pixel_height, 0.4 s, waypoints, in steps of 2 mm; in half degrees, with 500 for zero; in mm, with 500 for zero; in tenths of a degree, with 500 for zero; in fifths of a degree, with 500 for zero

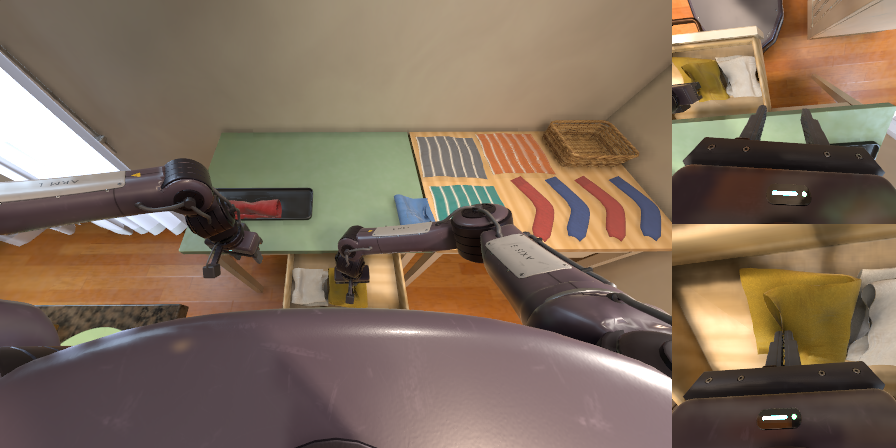R 63 813 217, 11 99 -1, -99 11 -1, 2. L -237 573 222, 0 100 0, -99 0 17, 50. Base. Head 0 60. Camera 1505, 0 87 49, 100 0 0

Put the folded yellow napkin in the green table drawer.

R355282353500502515498 L248256466 B500500500 E500499
